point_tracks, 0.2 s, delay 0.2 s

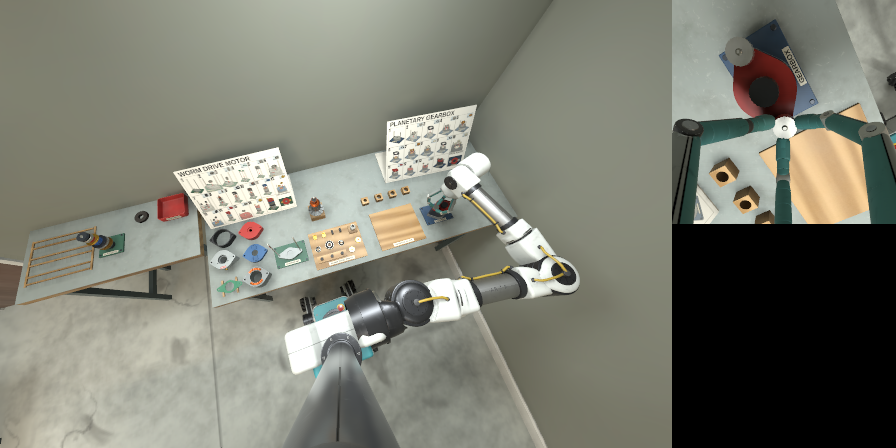R 446 -79 1001, 0 36 93, -68 69 -26, 20, tips 0 -17 198, 15 10 199, -12 6 198. Base. Camera 1009, 0 -36 -93
0: (447.3, 192.4, 0.889)
1: (437.3, 202.5, 1.006)
2: (432.4, 208.4, 0.996)
3: (0.000, -0.017, 0.198)
4: (0.015, 0.010, 0.199)
5: (-0.012, 0.006, 0.198)
base: (0.000, 0.000, 0.000)

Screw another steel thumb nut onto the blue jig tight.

0: (447.4, 192.6, 0.890)
1: (437.8, 206.2, 1.001)
2: (432.2, 205.0, 1.003)
3: (0.000, -0.005, 0.194)
4: (-0.005, -0.002, 0.191)
5: (0.005, -0.002, 0.192)
